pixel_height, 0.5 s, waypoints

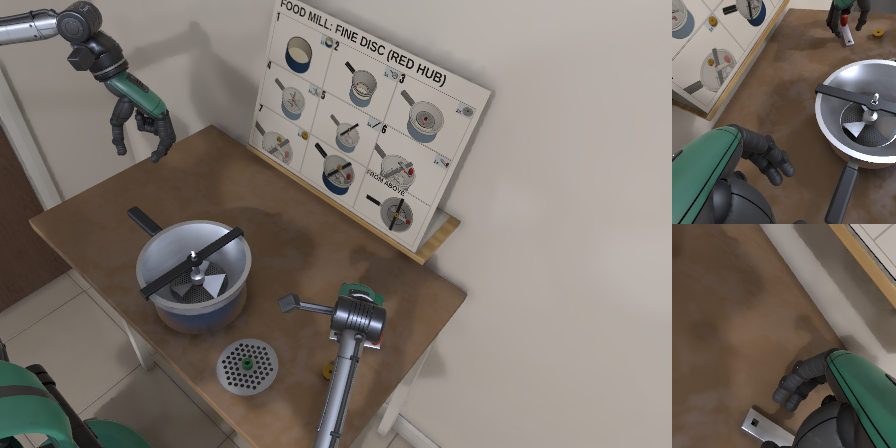R 88 761 449, 0 100 -1, 18 1 98, 35, tips 15 22 124, 23 72 125, 7 72 125, -10 40 66, -21 39 60. L -299 579 677, -20 93 -29, -95 -25 -16, 40, tips 15 -19 125, 24 -74 125, 6 -74 126, -10 -40 66, -21 -39 59. Base. Camera 804, 7 74 67, 100 -10 0

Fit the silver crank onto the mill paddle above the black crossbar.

R342333015501500500501t500500500i500500500m500500500r500500500l499500500 L139150226500500500499t500500500i500500500m500500500r500500500l500500499 B500500500
